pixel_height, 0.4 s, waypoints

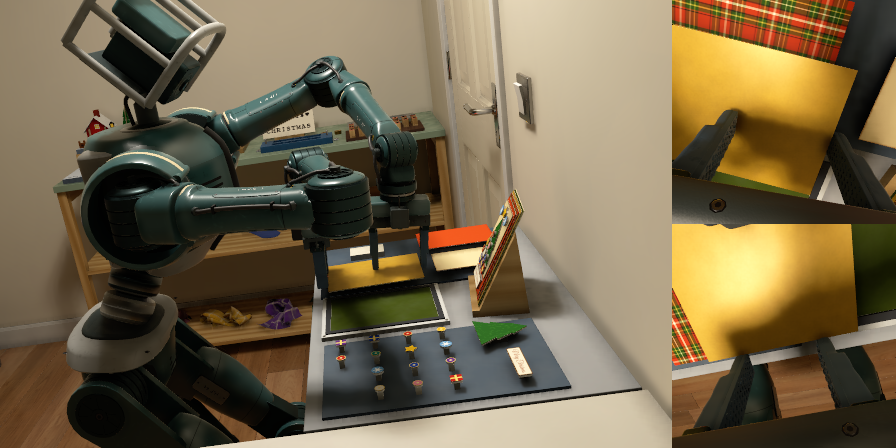R -99 496 1282, -4 100 2, 0 2 -100, 54. L 44 492 1283, -10 100 0, 100 10 0, 77. Base. Camera 535, -4 30 95, 99 15 0

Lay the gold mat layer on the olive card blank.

R326292039499501498499 L402279043500500502498 B500500500
